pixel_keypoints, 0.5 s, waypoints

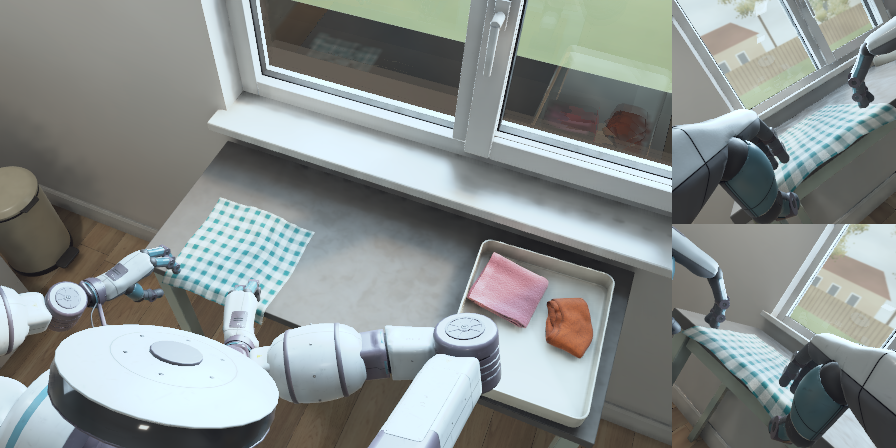R -199 199 1483, 7 13 99, 6 -99 13, 46, tips 21 25 153, 30 91 155, 5 91 154. L -401 131 1544, 38 24 89, -50 87 -2, 46, tips 21 -24 153, 30 -91 155, 6 -91 154. Base. Camera 1315, -4 -60 -80

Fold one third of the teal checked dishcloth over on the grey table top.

R398661510410651515412615502t500500500i500500500m500500501 L290595512327606513335566501t500500500i500499500m500500500 B500500500
